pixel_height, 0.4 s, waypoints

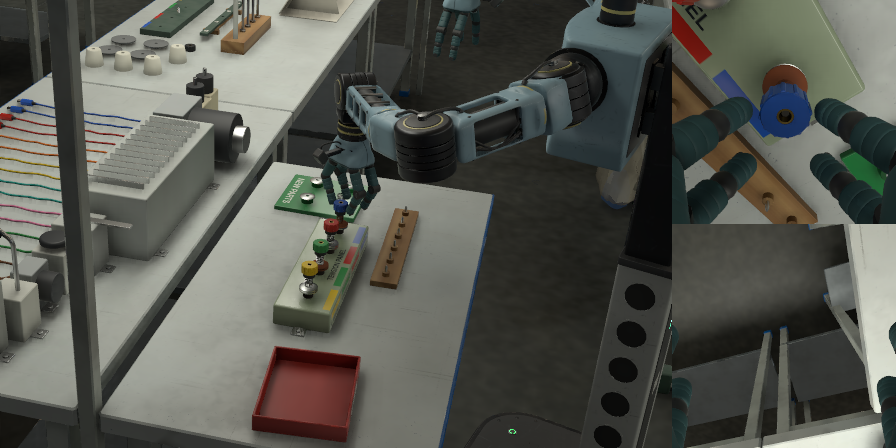R 303 696 2149, 0 100 0, -48 0 -88, 112, tips 19 -66 131, 19 66 131, -19 66 131, -19 -66 131. L 74 878 1733, 0 100 0, -67 0 75, 33, tips 18 24 131, 19 -25 131, -19 -24 131, -19 24 131. Base. Camera 981, 3 47 88, 100 -6 0

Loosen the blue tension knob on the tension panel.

R456044285500500500500 L350204103500629500499t500500500i500499499m500500500r500500499 B500500500
